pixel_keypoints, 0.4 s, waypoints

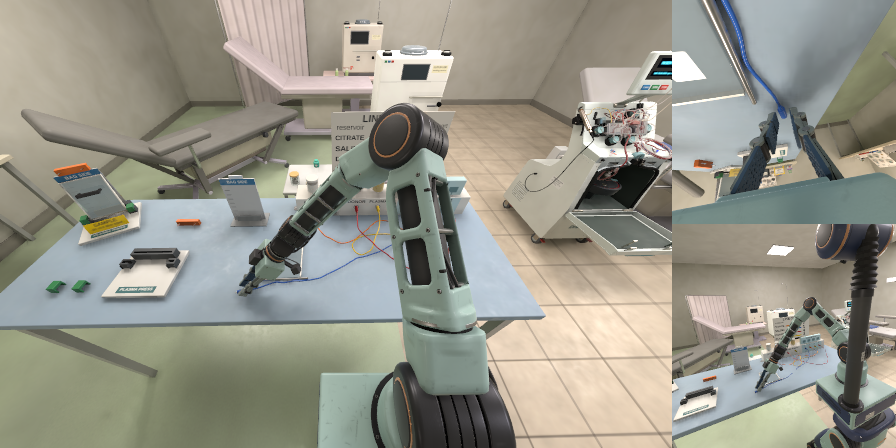R -285 197 704, -64 63 44, 22 70 -68, 22. Base. Camera 673, 0 -70 -71

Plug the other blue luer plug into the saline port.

R427564511410586510409603511 B500500500
